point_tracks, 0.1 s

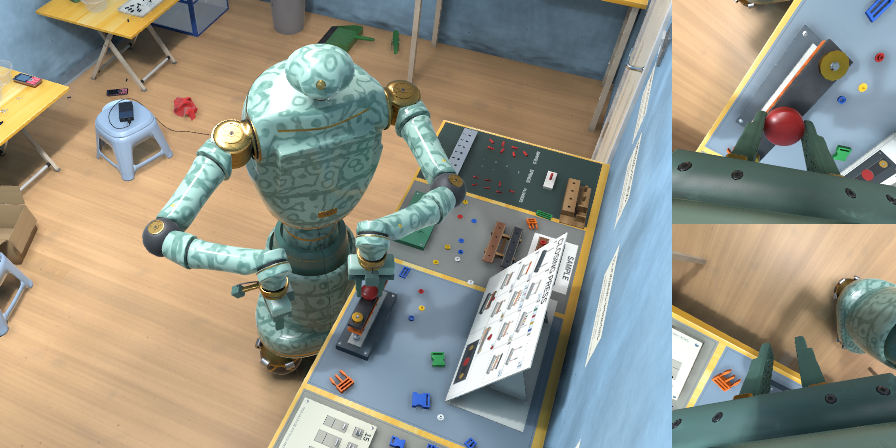R -146 237 1643, -1 69 73, -38 -67 63, 27. L 85 170 1676, 0 68 73, 100 -1 2, 42. Base. Camera 1479, 1 -68 -73
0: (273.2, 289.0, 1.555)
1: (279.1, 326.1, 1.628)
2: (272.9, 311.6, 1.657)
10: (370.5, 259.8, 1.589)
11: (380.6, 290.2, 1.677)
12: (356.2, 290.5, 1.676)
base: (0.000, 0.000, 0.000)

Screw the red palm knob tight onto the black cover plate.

0: (273.4, 288.7, 1.556)
1: (279.3, 325.8, 1.628)
2: (273.1, 311.3, 1.658)
10: (370.8, 259.7, 1.590)
11: (378.8, 292.1, 1.673)
12: (358.7, 288.3, 1.681)
